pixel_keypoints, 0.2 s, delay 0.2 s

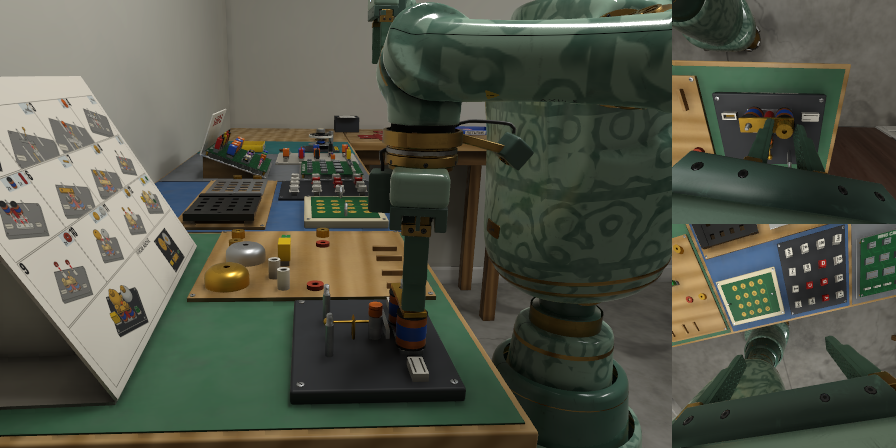R 92 -341 1093, -1 96 27, -6 -27 96, 110. L 74 63 508, -1 96 27, -15 26 -95, 29. Base. Camera 266, 1 -96 -27

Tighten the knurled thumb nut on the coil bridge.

R546157500 L583410499576607511576586489 B500500500
